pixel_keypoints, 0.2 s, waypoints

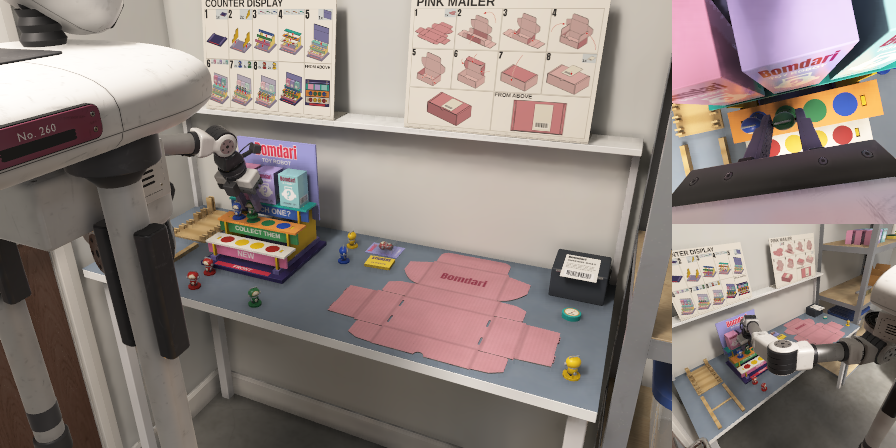R -228 -51 1541, 23 66 71, 89 16 -43, 32. Base. Camera 737, -4 -91 -41

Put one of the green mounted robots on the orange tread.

R399424502409470500422475503
